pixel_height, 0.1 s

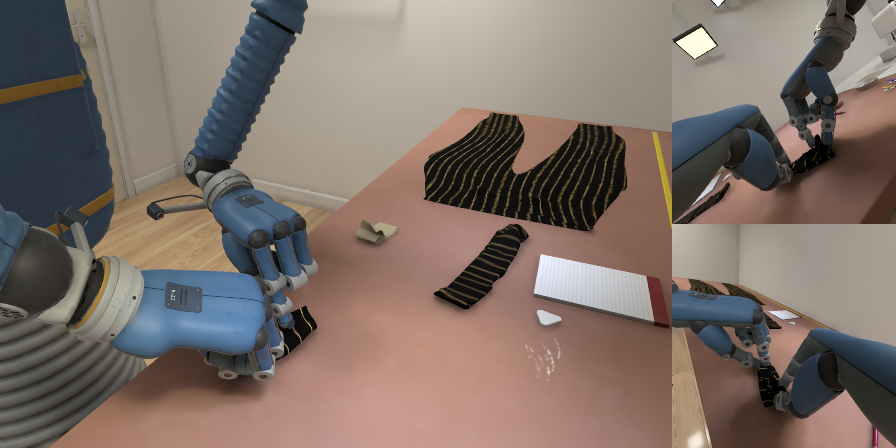R -133 480 528, 9 93 36, 98 -14 13, 0, tips 26 56 198, 29 93 201, 10 70 120, -18 65 106. L -83 480 621, 34 85 -41, -55 53 65, 0, tips 26 -61 198, 30 -84 200, 11 -72 101, -18 -69 90. Camera 521, 0 46 89, 100 0 0

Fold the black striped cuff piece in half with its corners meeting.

Rt500505500i501494500m500500500r500500500 L282311041500500500500t502484495i502516494m500501500r500500500
